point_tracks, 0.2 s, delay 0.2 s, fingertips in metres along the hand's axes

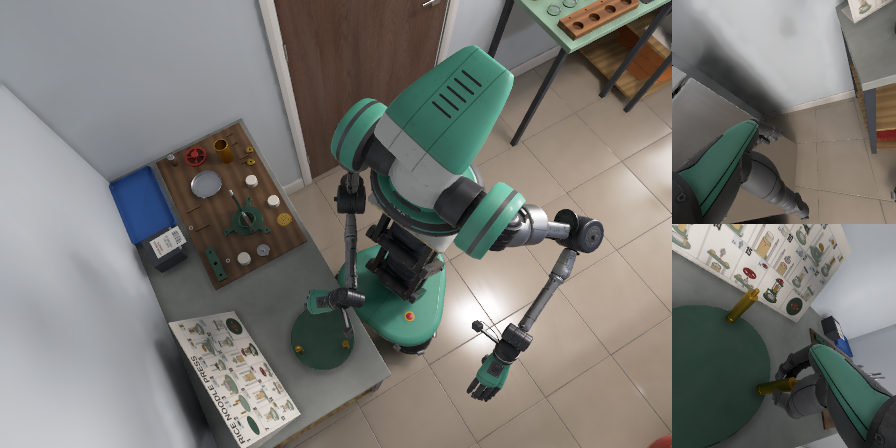R -54 278 1543, 2 18 98, -99 11 0, 12, tips 16 35 124, 24 62 125, 6 62 126, -10 43 56, -22 42 51. L 436 458 1400, 6 38 92, 51 -81 30, 96, tips 15 12 123, 21 -106 124, 4 -106 125, -13 -107 122, -28 -104 102. Base. Camera 1609, -5 -39 -92
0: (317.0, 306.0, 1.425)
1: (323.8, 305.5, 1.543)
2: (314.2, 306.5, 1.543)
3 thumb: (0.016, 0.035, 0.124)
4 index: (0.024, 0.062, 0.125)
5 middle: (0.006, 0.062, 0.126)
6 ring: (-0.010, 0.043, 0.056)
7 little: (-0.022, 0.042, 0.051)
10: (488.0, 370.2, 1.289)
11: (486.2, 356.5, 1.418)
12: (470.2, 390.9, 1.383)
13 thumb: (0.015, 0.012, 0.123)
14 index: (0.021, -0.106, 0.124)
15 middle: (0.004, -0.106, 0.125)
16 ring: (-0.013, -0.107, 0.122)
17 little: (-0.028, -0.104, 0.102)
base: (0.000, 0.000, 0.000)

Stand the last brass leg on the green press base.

0: (317.0, 306.2, 1.424)
1: (325.1, 305.6, 1.542)
2: (313.2, 306.8, 1.542)
3 thumb: (0.016, 0.030, 0.124)
4 index: (0.024, 0.067, 0.125)
5 middle: (0.006, 0.067, 0.126)
6 ring: (-0.010, 0.044, 0.056)
7 little: (-0.021, 0.042, 0.051)
10: (488.1, 370.3, 1.290)
11: (486.2, 356.5, 1.418)
12: (470.2, 391.0, 1.383)
